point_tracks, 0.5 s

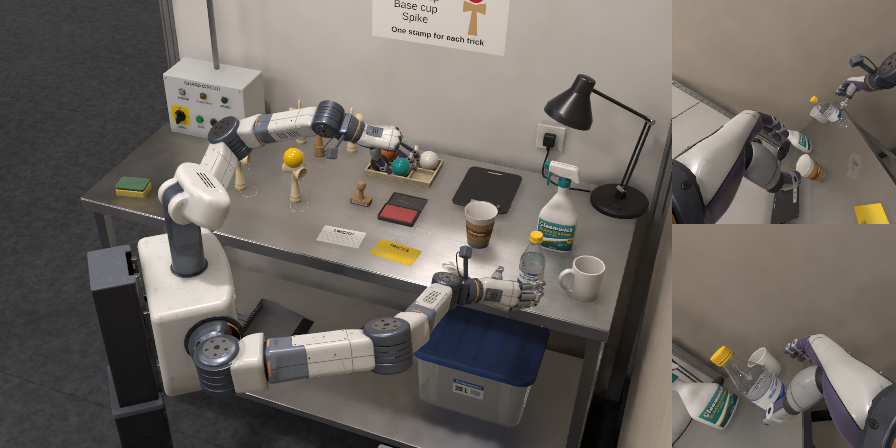R 452 133 2132, 57 -23 79, 81 33 -49, 96, tips 15 -9 124, 21 102 125, 4 102 126, -12 103 122, -28 102 104. L 163 -144 2181, 50 62 60, -84 19 50, 56, tips 15 -11 125, 24 -82 126, 6 -83 125, -10 -40 66, -22 -39 59. Base. Camera 1504, -2 -81 -59
0: (498.6, 291.4, 2.038)
1: (498.1, 268.7, 2.160)
2: (541.0, 285.8, 2.104)
3: (0.015, -0.009, 0.124)
4: (0.021, 0.102, 0.125)
5: (0.004, 0.102, 0.126)
6: (-0.012, 0.103, 0.122)
7: (-0.028, 0.102, 0.104)
10: (377.4, 133.0, 2.109)
11: (386.8, 169.1, 2.200)
12: (413.5, 162.2, 2.162)
13: (0.015, -0.011, 0.125)
14: (0.024, -0.082, 0.126)
15: (0.006, -0.083, 0.125)
16: (-0.010, -0.040, 0.066)
17: (-0.022, -0.039, 0.059)
base: (0.000, 0.000, 0.000)

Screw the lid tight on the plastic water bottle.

0: (489.7, 292.6, 1.989)
1: (489.3, 269.4, 2.112)
2: (533.2, 286.9, 2.056)
4: (0.021, 0.103, 0.126)
6: (-0.012, 0.102, 0.121)
10: (377.2, 133.0, 2.110)
11: (386.6, 169.1, 2.201)
12: (413.3, 162.3, 2.162)
17: (-0.021, -0.039, 0.059)
